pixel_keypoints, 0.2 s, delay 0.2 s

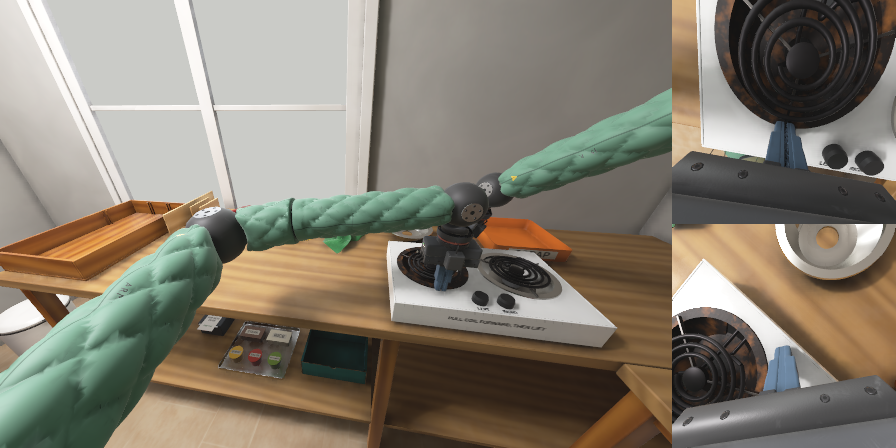R 351 66 702, -25 73 64, 69 -33 64, 0. L 253 147 542, 0 89 45, 99 7 -14, 2. Base. Camera 463, 0 -89 -46

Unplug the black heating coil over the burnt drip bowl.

R633492508608535508610532508 L616531473608596477601594475 B500500500
